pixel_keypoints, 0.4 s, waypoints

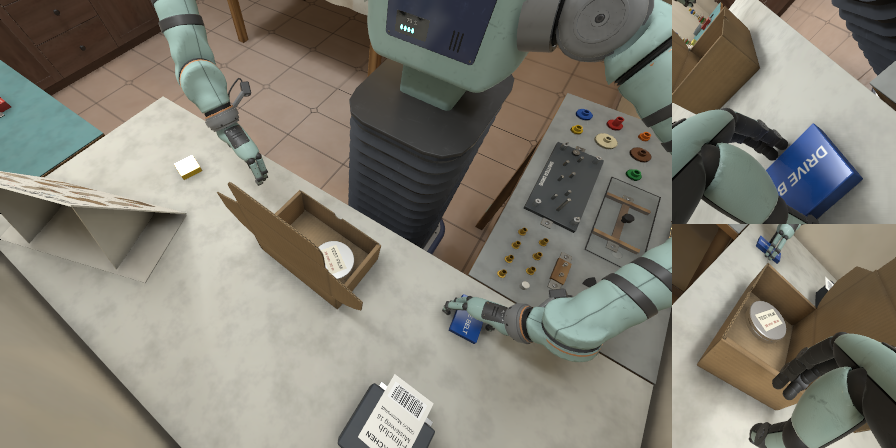R -177 -116 693, 2 49 87, 59 69 -41, 33, tips 13 16 105, 17 62 105, 3 62 105. L 279 195 654, 2 49 87, 88 41 -25, 72, tips 13 3 105, 18 -82 106, 3 -81 105. Base. Camera 684, -2 -49 -87

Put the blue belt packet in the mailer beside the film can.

R405359500413408502427434498t500500500i501501501m500500500 L655614500651651502612624498t500495500i500505500m500508500 B500500500
